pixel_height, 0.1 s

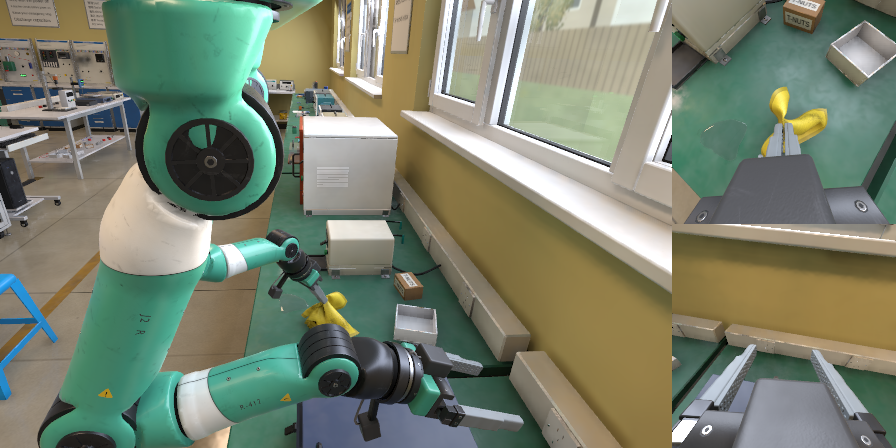R 221 409 376, 90 39 19, 21 0 -98, 80. L -17 608 863, 38 84 38, 72 -1 -69, 2. Base. Camera 698, 1 41 91, 100 -3 0

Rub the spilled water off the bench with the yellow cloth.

R490392288 L301286089502474499499 B500500500
